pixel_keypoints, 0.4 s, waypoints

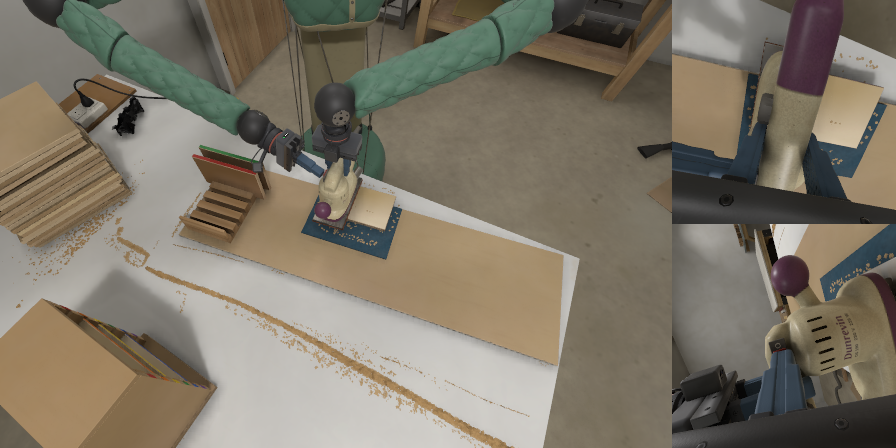R -45 -134 879, 81 57 -10, -15 37 92, 0. L 6 -145 898, 4 50 87, 94 28 -21, 34. Base. Camera 1669, -3 -49 -87

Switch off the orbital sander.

R440380505477413501476421509 L500369507509421508493414505 B500500501
